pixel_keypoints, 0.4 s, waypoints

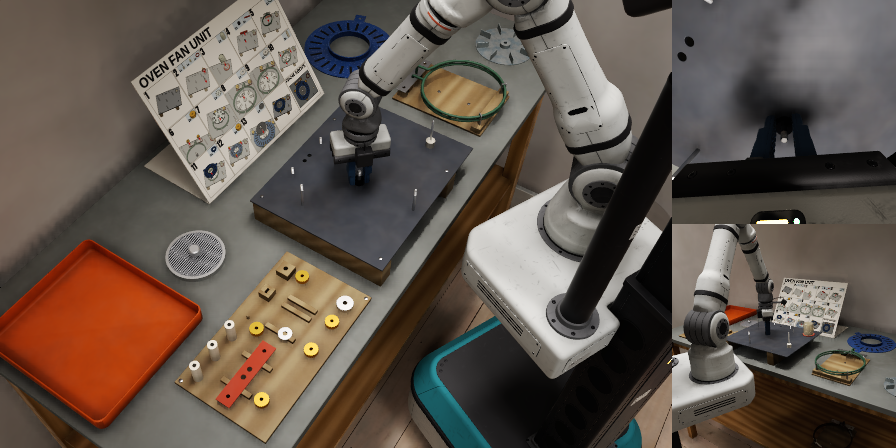R 47 -96 1456, 0 61 79, 98 -16 12, 19. Base. Camera 1170, 0 -61 -79

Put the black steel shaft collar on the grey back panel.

R523367500510433500534427501 B500500500
